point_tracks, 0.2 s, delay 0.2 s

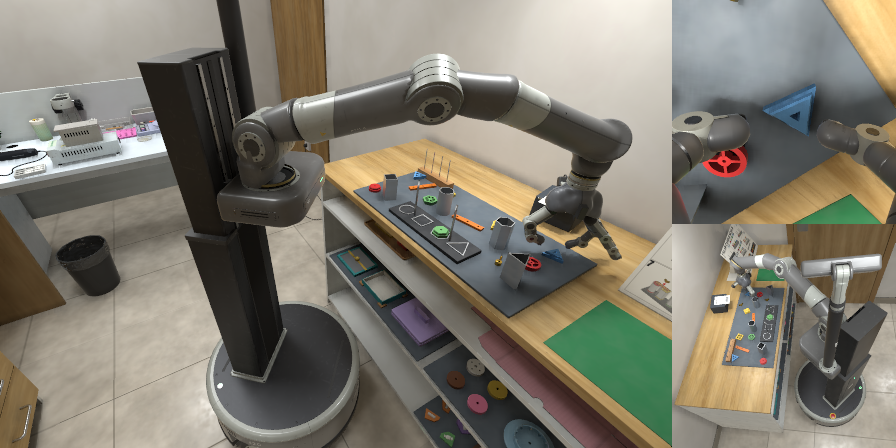R 569 53 870, 2 82 57, 96 13 -23, 49, tips 0 -37 159, 30 125 157, 0 35 161, -30 125 157. Base. Camera 605, -2 -82 -58
0: (570.6, 204.1, 0.802)
1: (538.4, 241.3, 0.878)
2: (567.6, 245.2, 0.863)
3: (0.000, -0.037, 0.159)
4: (0.030, 0.125, 0.157)
5: (0.000, 0.035, 0.161)
6: (-0.030, 0.125, 0.157)
base: (0.000, 0.000, 0.000)

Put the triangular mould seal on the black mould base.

0: (570.7, 205.3, 0.801)
1: (538.8, 242.5, 0.878)
2: (568.1, 246.3, 0.862)
3: (0.000, -0.038, 0.159)
5: (0.000, 0.035, 0.160)
base: (0.000, 0.000, 0.001)
